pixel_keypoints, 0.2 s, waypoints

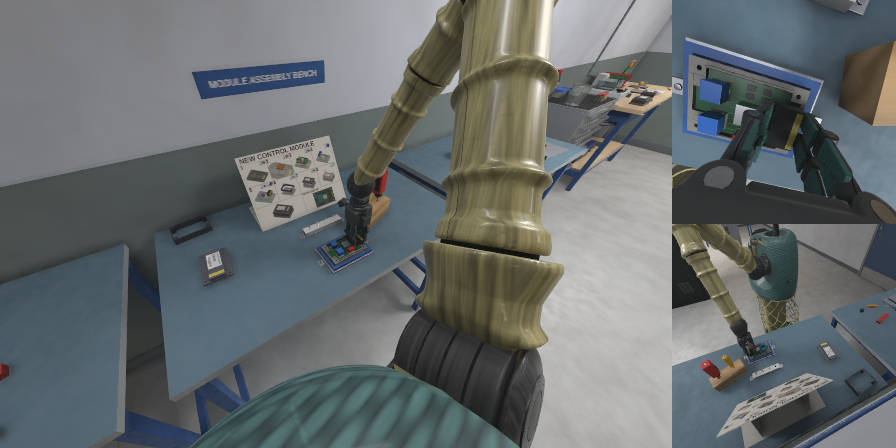R 76 48 858, 0 74 67, 84 -37 40, 37. Base. Head -43 42. Camera 1513, 0 -74 -67

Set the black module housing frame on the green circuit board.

R521473478 B500500500 E501500
